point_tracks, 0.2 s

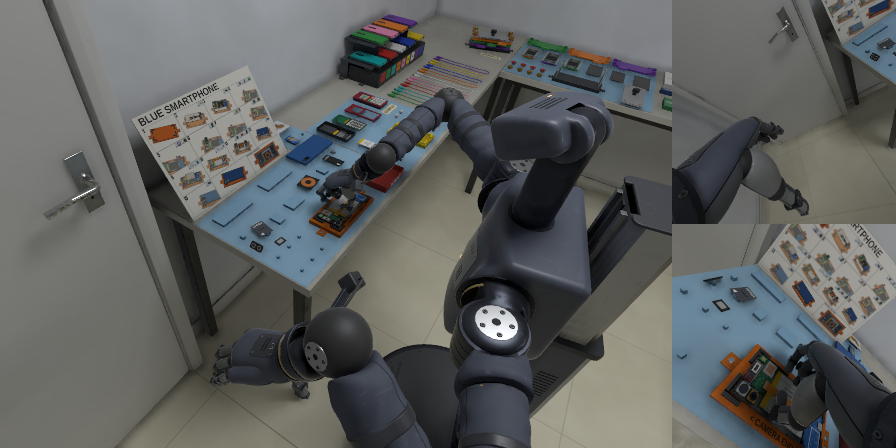R 0 -49 1156, -6 71 70, -90 -34 27, 15, tips 17 26 106, 18 70 108, 6 43 69, -10 40 62, -21 40 56. L -101 223 597, -7 72 69, 93 30 -23, 96, tips 15 12 123, 21 -106 124, 4 -106 125, -13 -107 122, -28 -104 102. Base. Camera 800, 7 -72 -69
0: (337.5, 171.8, 1.072)
1: (340.5, 207.7, 1.151)
2: (329.3, 203.6, 1.161)
3: (0.017, 0.026, 0.106)
4: (0.018, 0.070, 0.108)
5: (0.006, 0.043, 0.069)
6: (-0.010, 0.040, 0.062)
7: (-0.021, 0.040, 0.056)
10: (261.0, 331.3, 0.514)
11: (301.8, 390.4, 0.584)
12: (231.8, 359.8, 0.610)
13: (0.015, 0.012, 0.123)
14: (0.021, -0.106, 0.124)
15: (0.004, -0.106, 0.125)
16: (-0.013, -0.107, 0.122)
17: (-0.028, -0.104, 0.102)
base: (0.000, 0.000, 0.000)

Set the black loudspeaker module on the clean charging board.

0: (323.3, 177.6, 1.050)
1: (329.3, 212.9, 1.132)
2: (313.7, 210.9, 1.134)
3: (0.017, 0.020, 0.106)
4: (0.017, 0.074, 0.108)
5: (0.006, 0.043, 0.074)
6: (-0.010, 0.040, 0.065)
7: (-0.021, 0.039, 0.057)
10: (260.6, 331.5, 0.514)
11: (301.4, 390.6, 0.584)
12: (231.5, 359.9, 0.611)
